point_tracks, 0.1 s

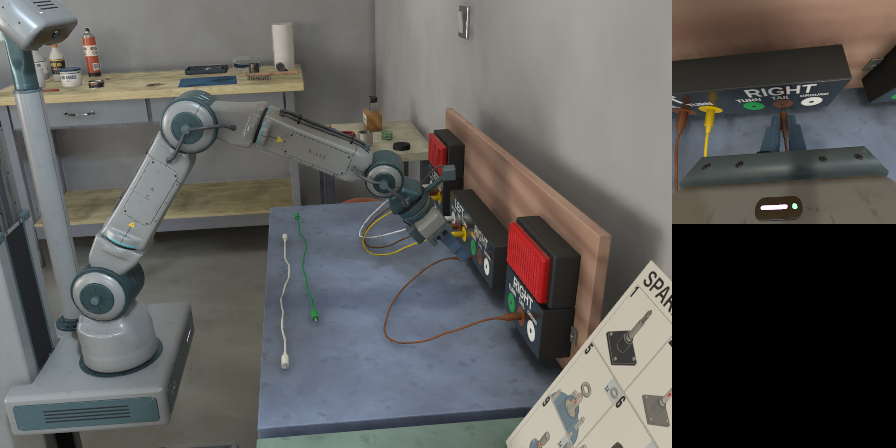R 241 54 1224, 69 65 32, 8 37 -93, 11. Base. Camera 589, -4 -93 -37
0: (420.2, 210.3, 1.185)
1: (458.4, 248.1, 1.238)
2: (462.6, 254.6, 1.210)
base: (0.000, 0.000, 0.000)

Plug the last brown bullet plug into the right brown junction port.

0: (423.8, 210.6, 1.187)
1: (463.1, 249.0, 1.234)
2: (465.9, 253.3, 1.215)
